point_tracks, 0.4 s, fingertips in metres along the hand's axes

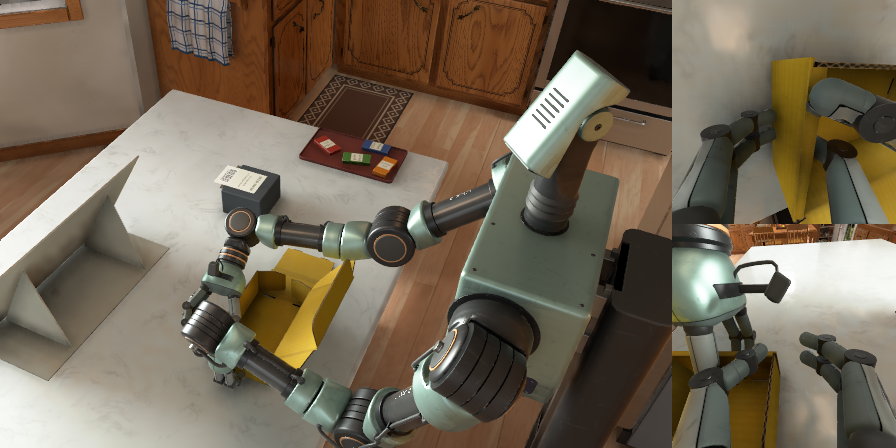R -261 218 1330, -29 90 -33, -95 -23 21, 35, tips 0 -27 145, 12 25 146, -12 25 146. L -194 284 1349, 10 46 88, 38 -84 39, 6, tips 0 7 144, 12 -16 145, -12 -15 145. Base. Camera 2073, 4 -74 -67
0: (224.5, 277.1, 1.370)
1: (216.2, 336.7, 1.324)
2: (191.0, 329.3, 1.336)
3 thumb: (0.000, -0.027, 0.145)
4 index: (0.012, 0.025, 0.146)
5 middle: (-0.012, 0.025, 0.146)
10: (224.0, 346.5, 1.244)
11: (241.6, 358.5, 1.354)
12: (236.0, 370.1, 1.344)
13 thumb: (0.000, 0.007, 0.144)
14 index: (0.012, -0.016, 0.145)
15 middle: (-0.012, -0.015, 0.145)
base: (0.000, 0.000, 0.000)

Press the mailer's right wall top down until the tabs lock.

0: (225.8, 275.2, 1.369)
1: (217.5, 335.0, 1.326)
2: (192.3, 327.4, 1.337)
3 thumb: (0.000, -0.027, 0.147)
4 index: (0.012, 0.025, 0.147)
5 middle: (-0.012, 0.026, 0.146)
10: (223.5, 346.2, 1.244)
11: (240.8, 359.4, 1.353)
12: (236.4, 368.5, 1.345)
13 thumb: (0.000, -0.010, 0.135)
14 index: (0.012, 0.002, 0.137)
15 middle: (-0.012, 0.004, 0.137)
